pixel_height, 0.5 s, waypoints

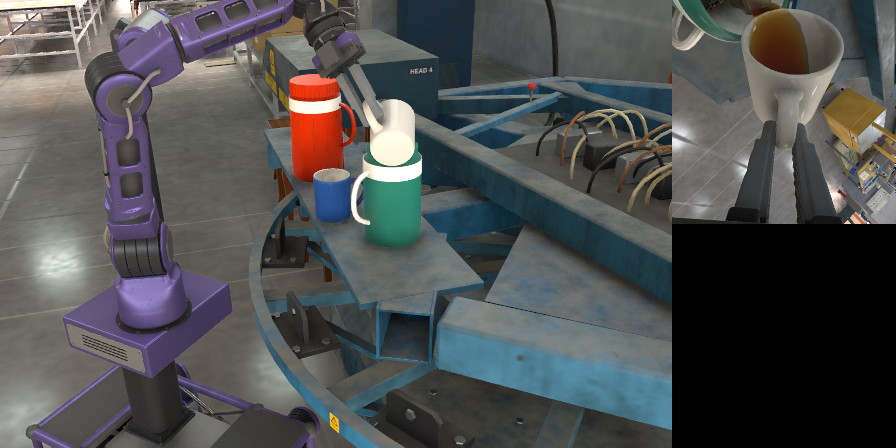R 49 301 1041, 44 76 -48, 76 -60 -26, 14. Camera 573, -1 43 90, 100 3 0

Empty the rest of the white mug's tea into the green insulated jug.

R372101291459491494486
